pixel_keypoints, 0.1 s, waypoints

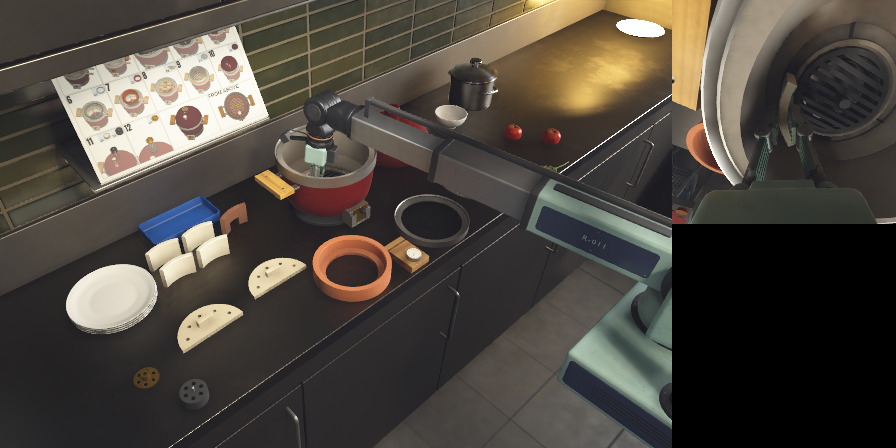R -53 -102 1509, -9 77 63, 32 -57 75, 13. Base. Camera 1028, 0 -76 -65

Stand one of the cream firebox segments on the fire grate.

R482387504478448507480441500 B500500500
